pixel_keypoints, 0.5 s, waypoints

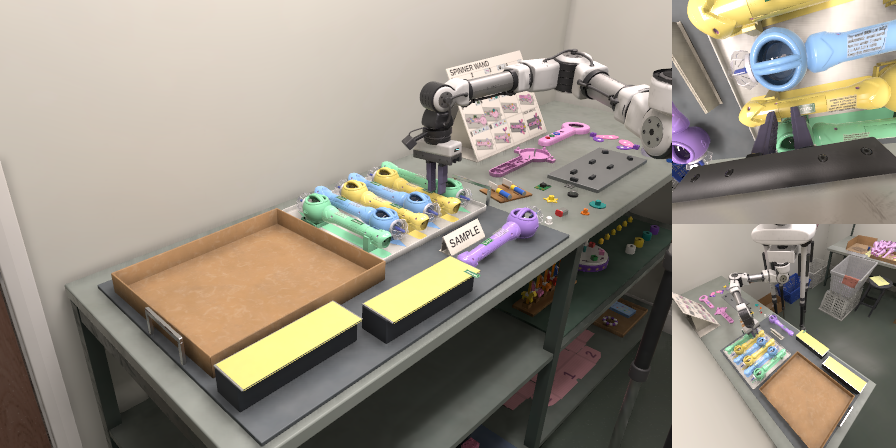R 249 -91 1437, 6 91 41, -69 -26 68, 20. Base. Camera 663, 0 -89 -46

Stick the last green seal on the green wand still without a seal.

R599379503606451502593445502 B500500500
